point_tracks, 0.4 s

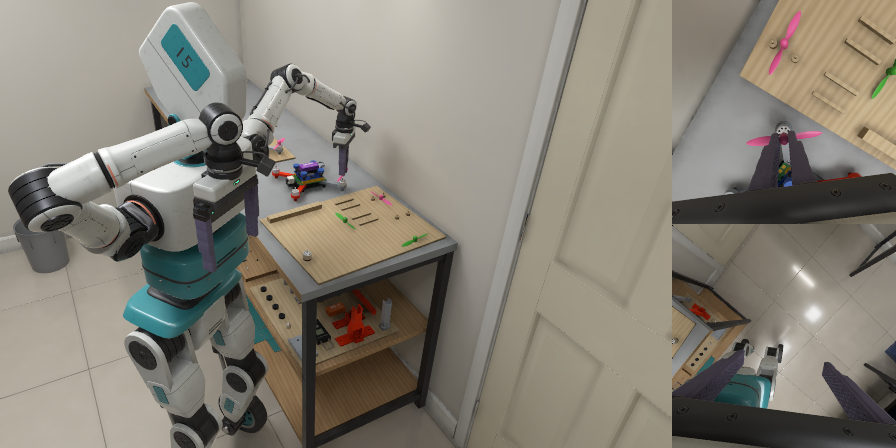R -207 45 1057, -3 84 54, -46 47 -75, 128. L 27 -204 2039, -3 84 54, -31 50 -81, 15. Base. Camera 1020, 3 -84 -54
0: (226.3, 192.9, 0.992)
1: (252.5, 227.7, 1.113)
2: (207.2, 265.2, 1.001)
10: (343.3, 140.8, 1.974)
11: (340.7, 171.7, 2.025)
12: (343.4, 167.9, 2.053)
base: (0.000, 0.000, 0.000)

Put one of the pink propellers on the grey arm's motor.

0: (226.2, 192.9, 0.992)
1: (252.5, 227.7, 1.113)
2: (207.1, 265.2, 1.001)
10: (343.2, 144.1, 1.981)
11: (341.1, 174.0, 2.038)
12: (342.7, 171.7, 2.054)
